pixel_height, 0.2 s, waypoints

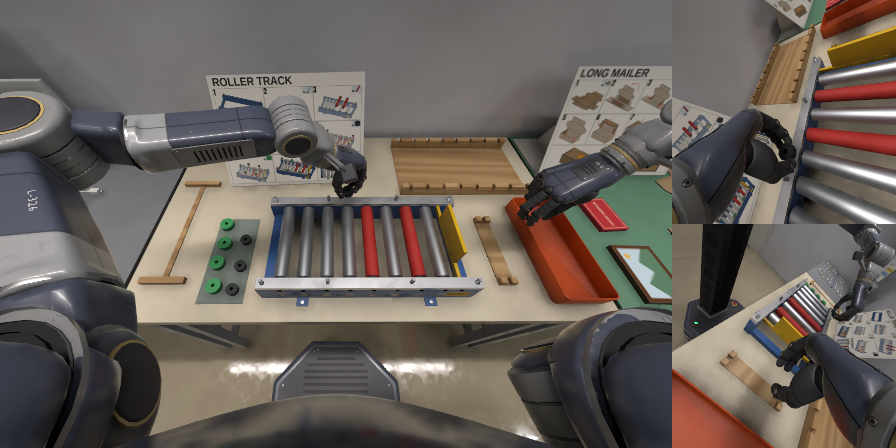R 432 408 291, 0 100 0, -98 0 -18, 26, tips 15 26 125, 24 67 125, 6 68 125, -10 41 66, -21 40 59. L 28 424 381, -1 100 -1, -76 -1 -65, 20, tips 15 -28 124, 23 -63 125, 6 -64 125, -10 -43 56, -22 -42 51. Base. Head 0 56. Camera 559, 0 83 56, 100 0 0

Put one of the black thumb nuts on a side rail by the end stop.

R538216152t500500500r500500500l499500499 L368187139501500500485t501483495i499506498m500509496r500500500l501501500 B500500500 E500500
